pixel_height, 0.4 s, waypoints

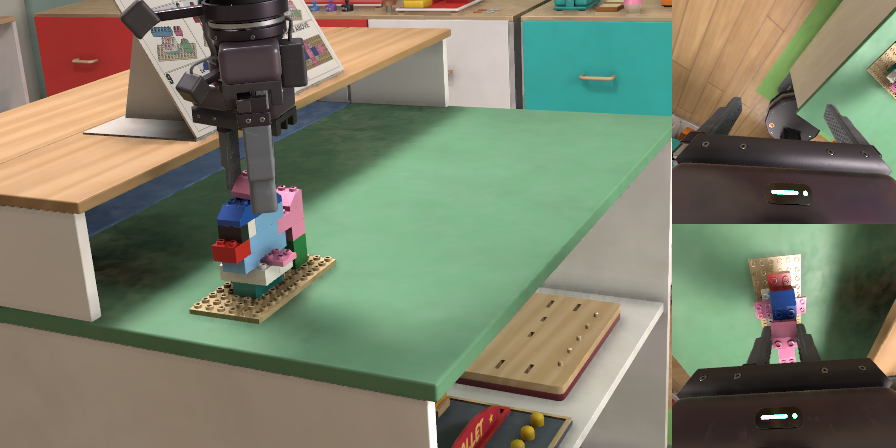R -131 376 1246, -5 99 14, -89 -10 45, 31. L -84 273 915, 0 100 0, -8 0 100, 110. Base. Camera 519, -3 33 94, 100 8 0

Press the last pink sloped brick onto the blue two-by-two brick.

R246181141491500497469 L261175246 B500500500
